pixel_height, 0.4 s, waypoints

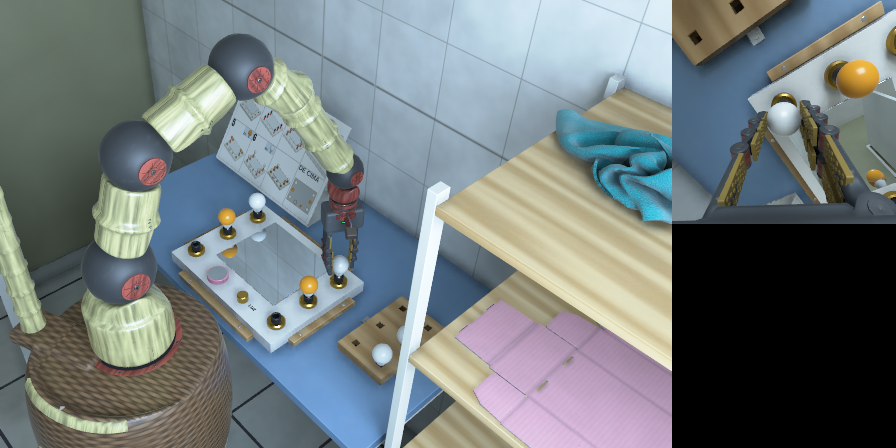R 64 1200 1229, 1 100 0, -96 1 -26, 42. Base. Camera 1307, 3 66 75, 100 -5 0

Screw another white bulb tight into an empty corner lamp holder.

R339261105500611501497 B500500500
